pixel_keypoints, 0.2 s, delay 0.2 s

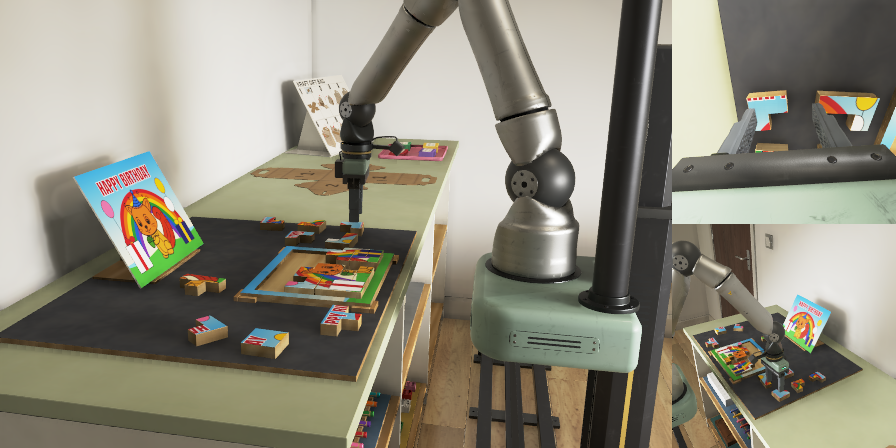R 43 -25 1535, -1 97 26, -13 26 -96, 63. Camera 1242, 0 -96 -26

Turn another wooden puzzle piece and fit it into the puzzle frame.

R521403514523476514519490515
